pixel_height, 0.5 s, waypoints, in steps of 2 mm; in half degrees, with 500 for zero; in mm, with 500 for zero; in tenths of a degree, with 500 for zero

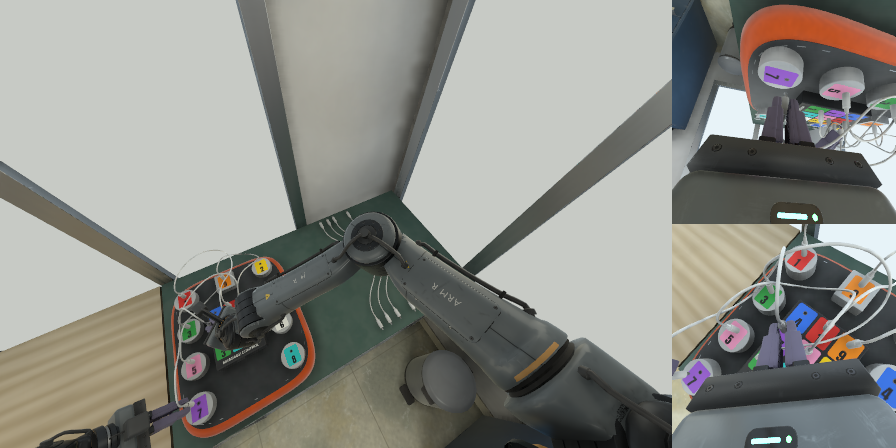R -350 693 130, -68 71 18, 25 0 97, 10. L -373 699 -54, 54 77 35, -54 0 84, 10. Base. Camera 1669, 0 82 57, 100 0 0

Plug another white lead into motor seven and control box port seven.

R217326476500500500490 L186407472500500500490 B500500500
